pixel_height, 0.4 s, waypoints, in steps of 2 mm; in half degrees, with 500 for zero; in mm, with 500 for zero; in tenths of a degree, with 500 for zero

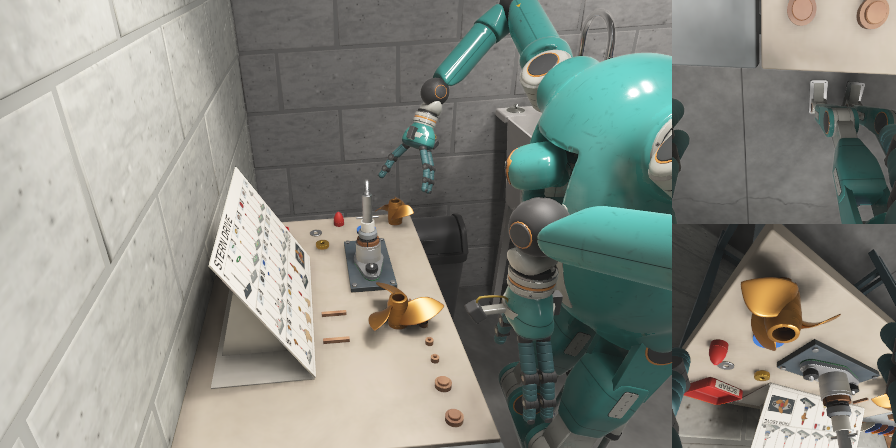R 149 542 1231, -37 86 -36, 71 1 -71, 126, tips 0 -74 146, 12 72 147, -12 73 147. L 231 546 547, 0 100 0, -5 0 100, 126, tips 0 75 145, 12 -74 147, -12 -74 147. Base. Camera 1453, -3 47 88, 100 5 0

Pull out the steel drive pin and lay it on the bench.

R403180460500500500482t500512500i500490500m500489500 L517370453500500500500 B501499500
